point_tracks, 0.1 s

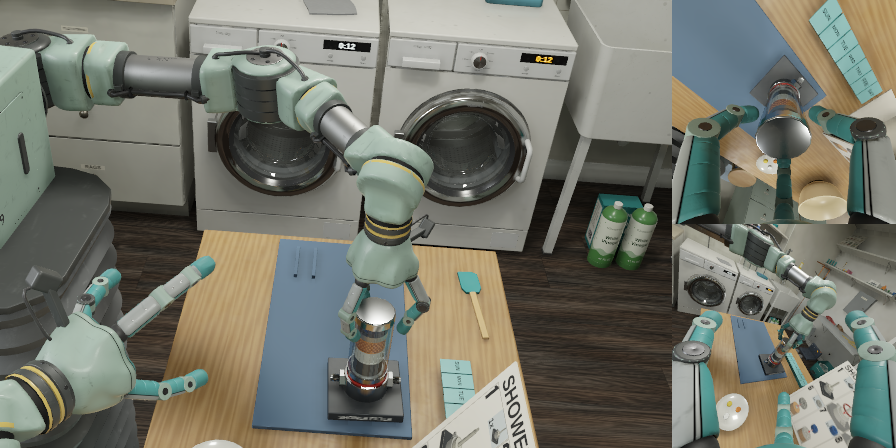R -173 89 799, 51 -37 77, 85 36 -39, 142, tips 0 -82 147, 71 41 147, -71 41 147. L 53 131 1078, -8 81 59, 97 20 -15, 64, tips 0 40 146, 35 -20 146, -34 -20 147. Camera 899, 7 -80 -59
0: (77.1, 369.4, 0.706)
1: (109.2, 278.7, 0.831)
2: (229.6, 342.0, 0.767)
3: (0.000, -0.082, 0.147)
4: (0.071, 0.041, 0.147)
5: (-0.071, 0.041, 0.147)
10: (383.1, 249.7, 1.007)
11: (403.0, 324.2, 1.072)
12: (343.8, 311.0, 1.084)
13: (0.000, 0.040, 0.146)
14: (0.035, -0.020, 0.146)
15: (-0.034, -0.020, 0.147)

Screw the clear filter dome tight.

0: (77.0, 369.2, 0.706)
1: (109.2, 278.6, 0.831)
2: (229.5, 341.8, 0.767)
10: (382.6, 249.6, 1.008)
11: (400.5, 311.7, 1.092)
12: (344.8, 323.6, 1.064)
15: (-0.035, -0.020, 0.147)
